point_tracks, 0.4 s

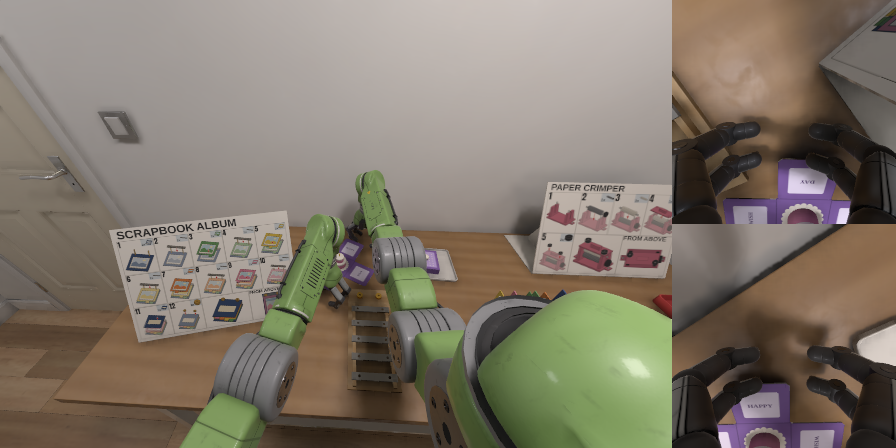R 112 66 910, 2 75 66, 86 33 -40, 46, tips 19 -31 131, 18 31 131, -18 32 131, -18 -32 131. L -33 219 725, -2 79 61, -86 -33 39, 46, tips 18 31 131, 18 -31 131, -18 -31 132, -18 32 132. Base. Camera 643, 0 -77 -64
0: (366.7, 216.1, 0.830)
1: (356.9, 237.4, 0.923)
2: (372.6, 243.6, 0.897)
3: (0.019, -0.031, 0.131)
4: (0.018, 0.031, 0.131)
5: (-0.018, 0.032, 0.131)
6: (-0.018, -0.032, 0.131)
10: (324.1, 268.5, 0.652)
11: (315.1, 290.6, 0.738)
12: (333.7, 300.5, 0.712)
13: (0.018, 0.031, 0.131)
14: (0.018, -0.031, 0.131)
15: (-0.018, -0.031, 0.132)
16: (-0.018, 0.032, 0.132)
base: (0.000, 0.000, 0.000)

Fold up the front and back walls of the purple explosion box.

0: (365.8, 210.3, 0.801)
1: (355.1, 233.7, 0.891)
2: (371.4, 240.0, 0.865)
5: (-0.018, 0.031, 0.131)
10: (326.5, 257.5, 0.638)
11: (317.7, 280.0, 0.728)
12: (336.7, 289.9, 0.702)
15: (-0.018, -0.031, 0.131)
16: (-0.018, 0.032, 0.131)
